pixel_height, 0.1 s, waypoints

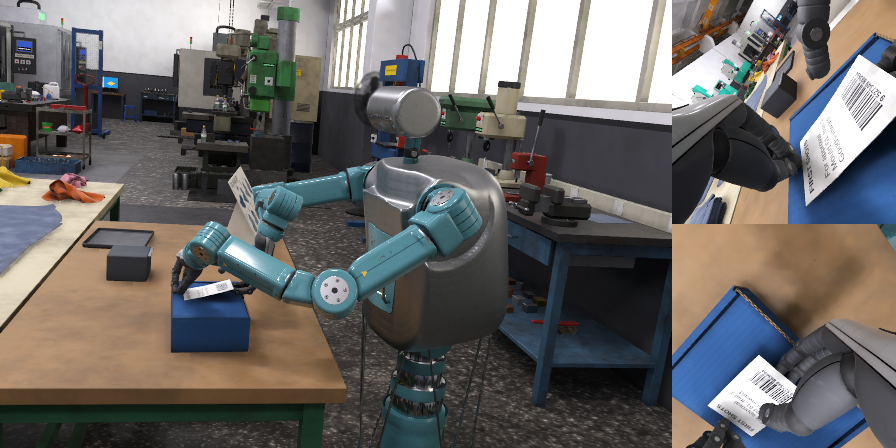R -216 454 1470, -84 49 -22, 47 87 13, 31, tips 15 24 124, 21 70 126, 4 71 125. L -319 483 1439, -29 94 20, 42 31 -86, 0, tips 13 -47 122, 21 -50 125, 4 -50 125. Base. Camera 577, 2 20 98, 100 -9 0

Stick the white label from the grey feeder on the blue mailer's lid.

R235273129500501499499t500500500i500499499m499500500 L179291089499498500501t505477488i498518490m501508495 B500500500
